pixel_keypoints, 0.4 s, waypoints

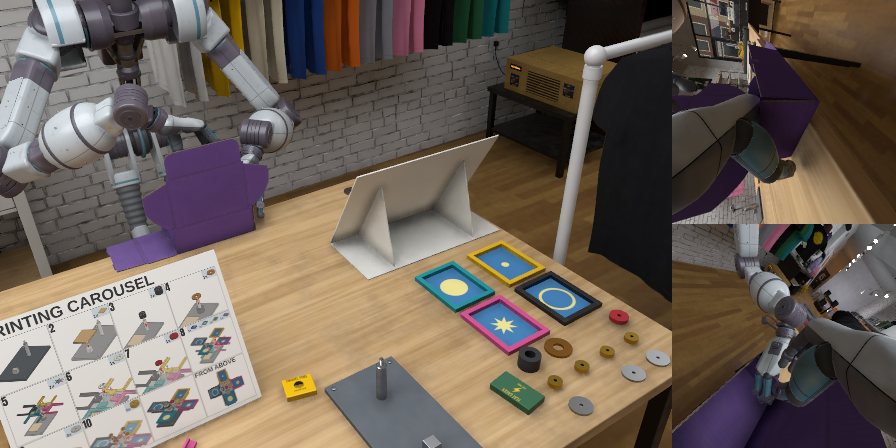R -360 -162 1668, 32 84 44, 67 -53 52, 29, tips 22 33 153, 30 81 154, 6 83 154. L -241 -23 1744, 44 88 -17, 84 -34 42, 44, tips 21 -30 153, 31 -102 154, 6 -87 155. Base. Camera 907, -4 -85 -52

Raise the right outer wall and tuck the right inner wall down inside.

R301380483322440496337419493t500499500i500502500m500501500 L397424491421478497403487499t499499499i499509501m500500500 B500500500
